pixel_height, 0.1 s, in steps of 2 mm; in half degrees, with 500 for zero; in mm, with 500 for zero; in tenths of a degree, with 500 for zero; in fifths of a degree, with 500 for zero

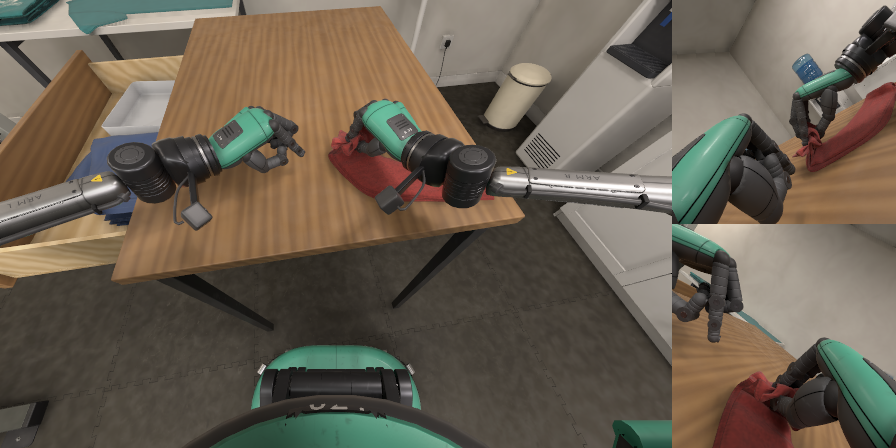R 36 303 366, -38 74 55, -42 -67 61, 1, tips 16 37 125, 22 53 126, 4 54 127, -13 47 122, -27 49 109. L -68 294 323, 58 70 41, -57 71 -41, 0, tips 21 -44 81, 17 -48 125, 6 -44 74, -10 -40 66, -22 -39 60. Base. Head 0 46. Camera 1185, 0 86 51, 100 0 0

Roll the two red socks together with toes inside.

R356144437508500505499t505544475i496472486m501485492r500500500l500500500 L297151445t500500500i500500500m500501500r500500500l500500500 B500500500 E500499
